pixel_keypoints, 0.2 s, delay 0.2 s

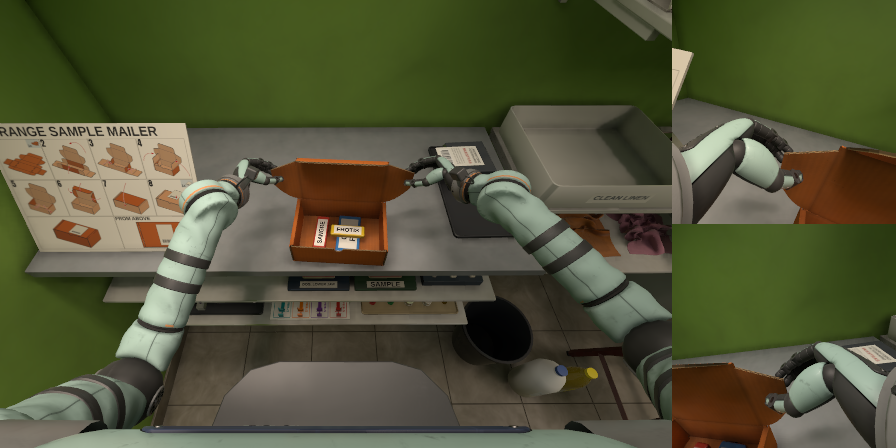R 163 -104 659, -80 14 58, 26 -79 55, 20, tips 13 23 104, 17 56 105, 3 56 105. L -135 -111 664, 70 -5 72, 54 69 -48, 21, tips 12 -23 105, 18 -56 105, 3 -56 105. Base. Head 0 54. Camera 1527, 0 -57 -82

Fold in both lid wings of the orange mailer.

R630408500571435506573423494t500508500i500493500m500493500 L387418499441428507437420494t500490500i500508500m500509500 B500500500
